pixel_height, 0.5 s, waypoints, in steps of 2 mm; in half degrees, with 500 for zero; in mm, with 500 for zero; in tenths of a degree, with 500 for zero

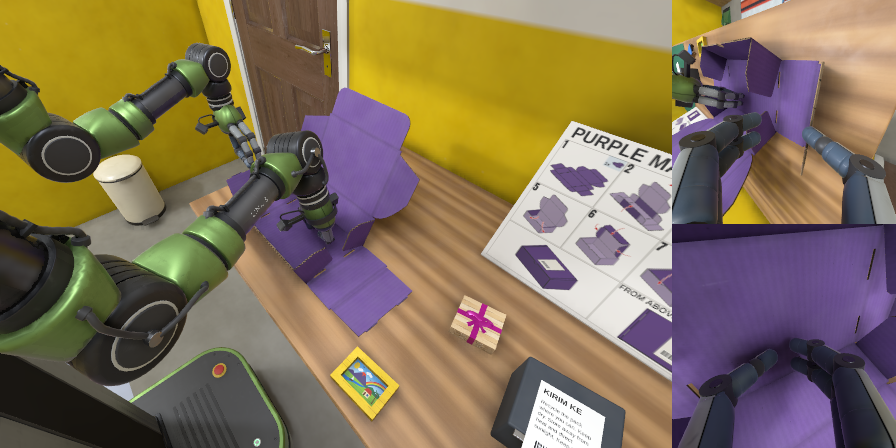R -60 526 505, -8 90 43, -54 -40 74, 13, tips 0 -16 145, 12 14 147, -12 14 147. L -234 453 680, 43 74 -51, -47 67 58, 44, tips 0 29 145, 12 -33 147, -12 -33 146. Base. Camera 1371, -2 71 70, 100 3 0

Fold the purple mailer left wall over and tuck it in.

R316231416500500501523t500478505i500499499m500500499 L260169457522500518513t500513502i500500500m500500500 B500500500
